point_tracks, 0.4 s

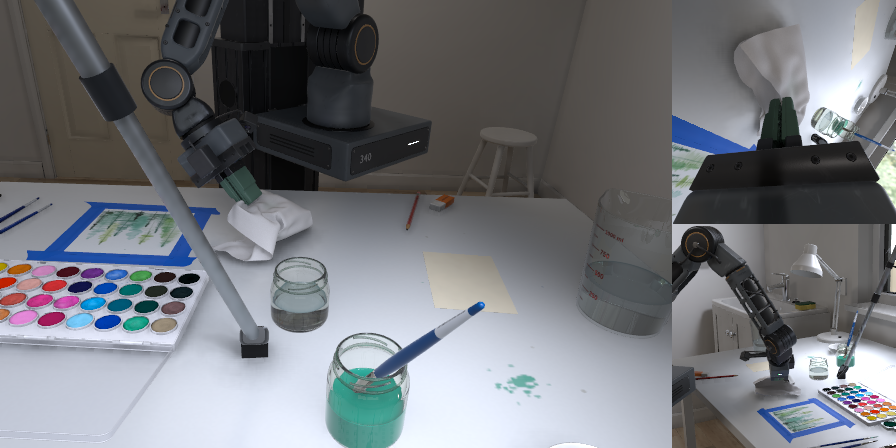R -133 -43 737, 57 80 18, 77 -44 -47, 2. Camera 358, 5 -90 -43
0: (197.8, 127.6, 0.716)
1: (242.0, 197.7, 0.743)
2: (251.8, 191.0, 0.732)

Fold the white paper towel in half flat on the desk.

0: (192.4, 131.6, 0.722)
1: (237.6, 200.5, 0.747)
2: (247.8, 193.0, 0.736)
